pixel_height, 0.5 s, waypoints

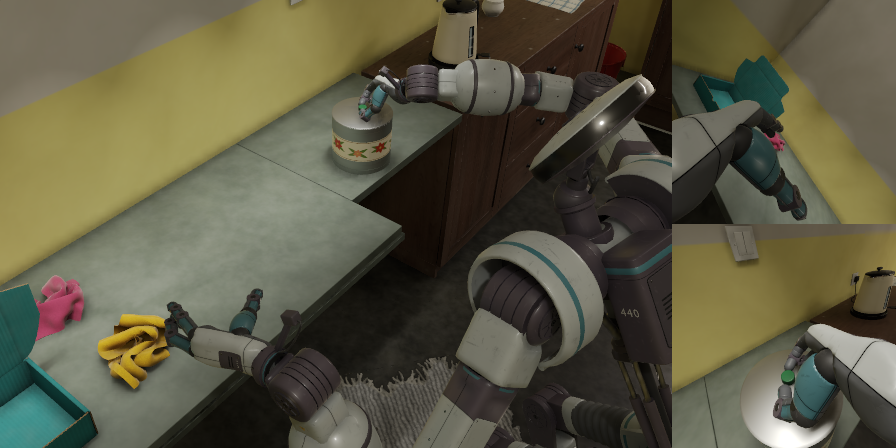R 71 1045 1743, -63 78 5, 5 -2 100, 14, tips 23 34 133, 26 82 135, 9 55 81. L -206 892 847, -21 20 96, 97 -6 22, 119, tips 21 13 152, 30 -130 154, 6 -130 154. Base. Camera 1205, 0 64 77, 100 0 0

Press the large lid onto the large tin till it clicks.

R361103187500500500506t501494500i499505500m500499510 L215304313 B500500500
